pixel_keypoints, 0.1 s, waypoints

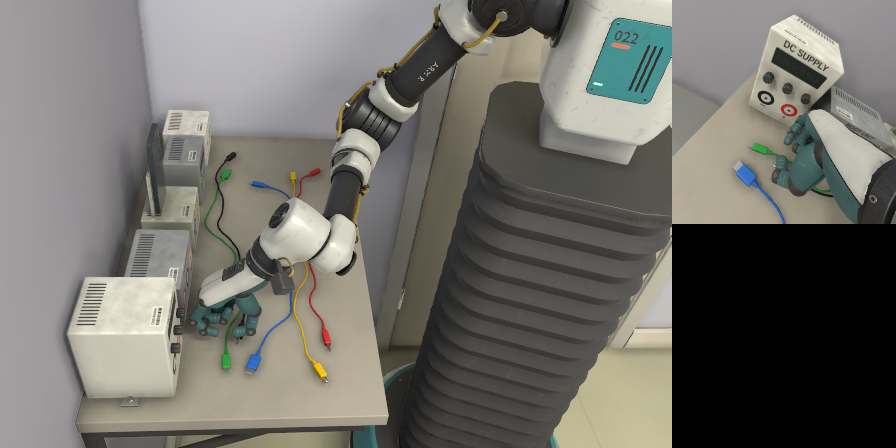R -174 178 942, -8 86 50, -100 -4 -9, 9, tips 17 30 106, 18 64 107, 6 43 74, -10 40 67, -21 39 60. Base. Camera 786, 9 -76 -65

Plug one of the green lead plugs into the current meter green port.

R388602500401688507379689504t500500500i500500500m500500500r500500499l500500500 B500500500
